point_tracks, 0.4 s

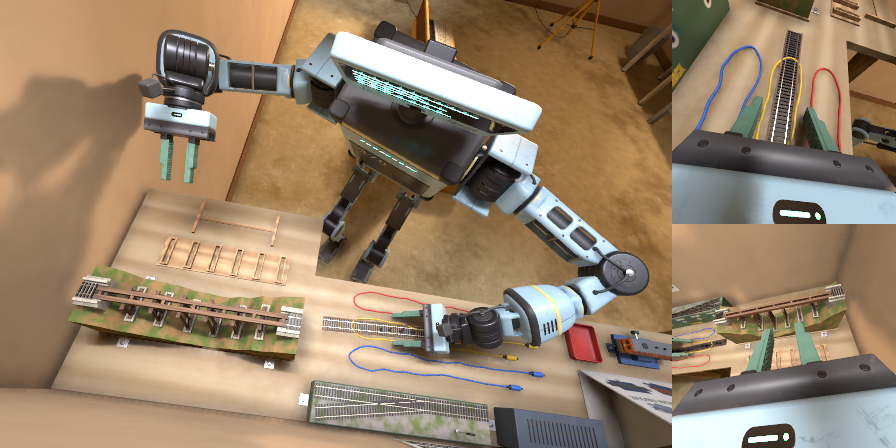R -298 -92 596, -14 98 11, -99 -13 -9, 30. L 160 274 822, -88 17 44, 7 -88 47, 58. Base. Camera 837, 15 -47 -87
0: (182.0, 109.2, 0.583)
1: (190.4, 176.3, 0.599)
2: (162.7, 172.4, 0.594)
10: (444.5, 327.4, 0.770)
11: (396.3, 313.2, 0.841)
12: (397.0, 344.2, 0.804)
base: (0.000, 0.000, 0.000)

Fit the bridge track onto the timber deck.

0: (182.1, 108.9, 0.583)
1: (190.5, 176.0, 0.599)
2: (162.8, 172.2, 0.594)
10: (443.0, 327.7, 0.776)
11: (395.4, 313.6, 0.847)
12: (396.0, 344.5, 0.810)
